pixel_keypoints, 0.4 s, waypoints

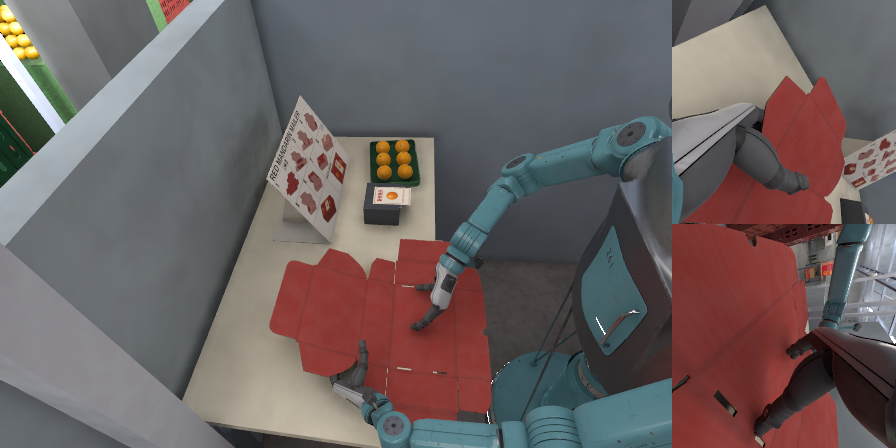R 219 220 1046, -52 50 69, -18 73 -66, 96, tips 12 -14 122, 16 105 124, 4 106 125. L 29 299 938, 1 -75 66, 76 -42 -49, 69, tips 15 -6 125, 21 -90 126, 4 -89 125. Base. Camera 952, -10 -67 -74

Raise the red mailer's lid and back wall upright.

R613600510582597510580655513t508503502i510501500m500500500 L513762466532677471502684467t500500500i501503500m500500500 B500500500
